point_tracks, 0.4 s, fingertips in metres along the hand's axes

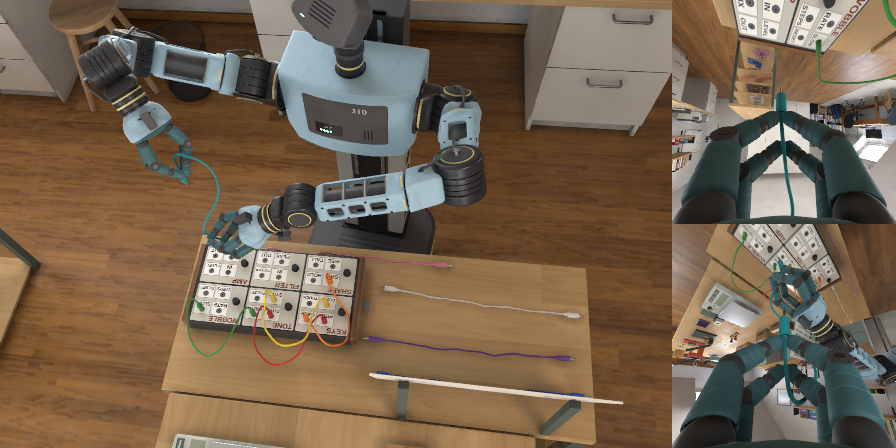R -289 -100 1151, 49 79 37, 76 -59 27, 1, tips 19 -8 131, 19 10 131, -19 6 130, -19 -5 131. L -244 37 1302, -80 33 50, 8 89 -45, 2, tips 19 6 131, 19 -12 131, -19 -6 130, -19 5 130. Base. Camera 1383, -8 -48 -87
0: (139.6, 113.9, 1.107)
1: (174.0, 172.6, 1.148)
2: (183.6, 166.0, 1.154)
3 thumb: (0.019, -0.008, 0.131)
4 index: (0.019, 0.010, 0.131)
5 middle: (-0.019, 0.006, 0.130)
6 ring: (-0.019, -0.005, 0.131)
10: (260.8, 221.9, 1.242)
11: (218.3, 245.4, 1.297)
12: (218.3, 236.1, 1.307)
13 thumb: (0.019, 0.006, 0.131)
14 index: (0.019, -0.012, 0.131)
15 middle: (-0.019, -0.006, 0.130)
16 ring: (-0.019, 0.005, 0.130)
base: (0.000, 0.000, 0.000)

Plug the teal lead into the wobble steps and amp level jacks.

0: (147.0, 148.3, 1.211)
1: (177.7, 201.2, 1.253)
2: (186.0, 195.5, 1.258)
3 thumb: (0.019, 0.001, 0.127)
4 index: (0.019, -0.004, 0.125)
5 middle: (-0.019, -0.004, 0.125)
6 ring: (-0.019, 0.006, 0.125)
10: (232.3, 232.0, 1.247)
11: (204.8, 267.4, 1.311)
12: (202.7, 259.4, 1.320)
13 thumb: (0.019, -0.003, 0.127)
14 index: (0.019, 0.002, 0.125)
15 middle: (-0.019, 0.005, 0.125)
16 ring: (-0.019, -0.006, 0.125)
